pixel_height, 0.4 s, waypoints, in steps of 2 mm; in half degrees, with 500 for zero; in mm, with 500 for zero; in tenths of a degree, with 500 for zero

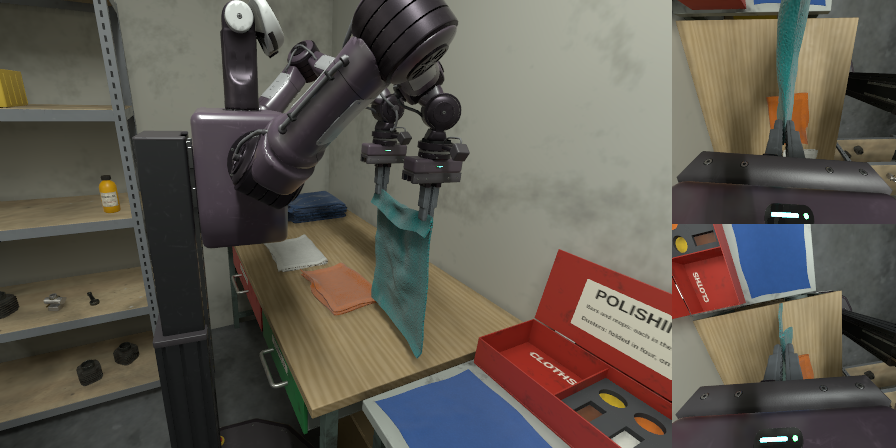R 198 229 703, -1 100 -1, -95 -1 -32, 4. L 128 230 915, -1 100 -1, -95 -1 -32, 4. Base. Camera 1441, 1 34 94, 100 -3 0

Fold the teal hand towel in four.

R423214607501501499496 L378188607501500499496 B442440567
